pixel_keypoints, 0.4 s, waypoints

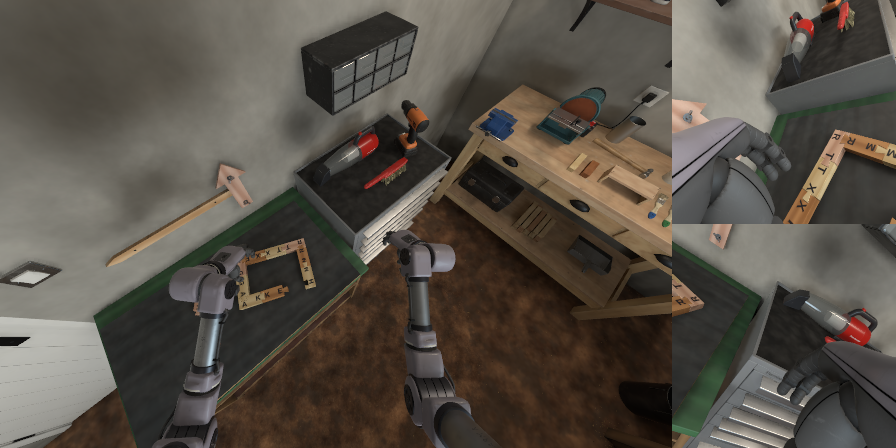R 207 100 808, 0 45 89, -44 -80 41, 66, tips 15 6 125, 24 87 126, 5 87 126, -11 40 66, -27 38 59. L -300 141 743, 0 45 89, -19 88 -45, 66, tips 15 -7 124, 24 -87 125, 5 -87 126, -11 -40 66, -27 -38 59. Base. Head 0 63. Camera 1846, 0 -45 -89

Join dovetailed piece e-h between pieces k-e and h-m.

R564520500563557497548523503t500500500i500501500m500500500r500500500l500500500 L378541454393583456400539465t500500500i500500500m500500500r500500500l500500500 B500500500
